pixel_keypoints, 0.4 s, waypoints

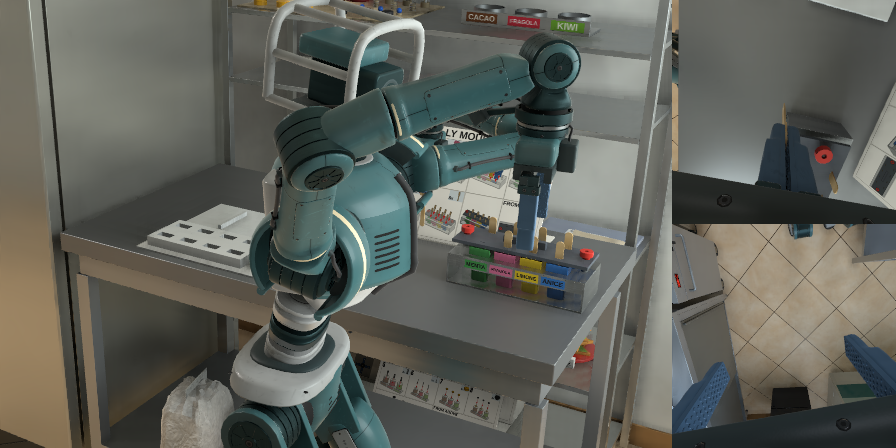R 251 -1 1219, -2 93 36, 33 -34 88, 110. L 198 -84 2146, -2 93 37, 49 -31 82, 1. Base. Camera 930, 2 -93 -36

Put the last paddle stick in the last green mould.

R703363500 L651380498648455496645457499
